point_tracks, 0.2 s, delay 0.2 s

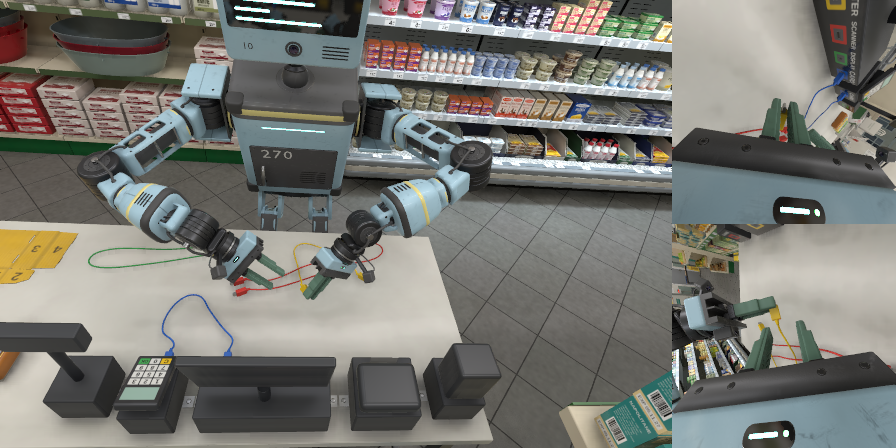R -149 129 850, 72 56 40, -66 73 17, 34. L -61 171 869, -60 77 20, -55 -22 -81, 11. Base. Camera 1665, 9 -73 -68
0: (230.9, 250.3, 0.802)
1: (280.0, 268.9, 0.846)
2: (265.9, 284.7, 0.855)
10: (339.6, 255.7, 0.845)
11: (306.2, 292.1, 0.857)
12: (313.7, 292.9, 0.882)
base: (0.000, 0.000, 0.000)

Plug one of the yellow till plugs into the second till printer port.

0: (238.4, 254.9, 0.812)
1: (286.6, 273.2, 0.855)
2: (272.5, 288.8, 0.864)
10: (336.6, 258.9, 0.846)
11: (302.3, 294.3, 0.856)
12: (307.1, 295.3, 0.872)
